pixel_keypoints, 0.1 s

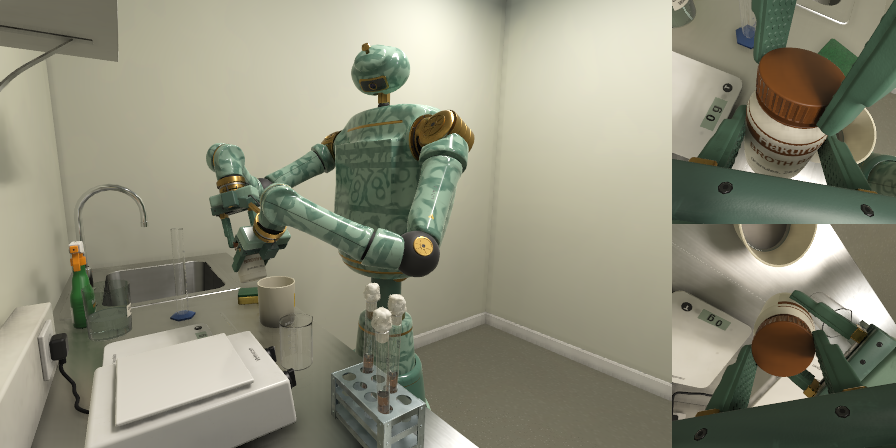R -223 38 837, 26 96 -13, 96 -27 -8, 53. L -206 94 829, -45 65 62, 75 -11 66, 61. Camera 406, 0 -99 -15

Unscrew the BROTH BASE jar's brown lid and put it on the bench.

R397452500396527499420517500 L430510500427553496400561504
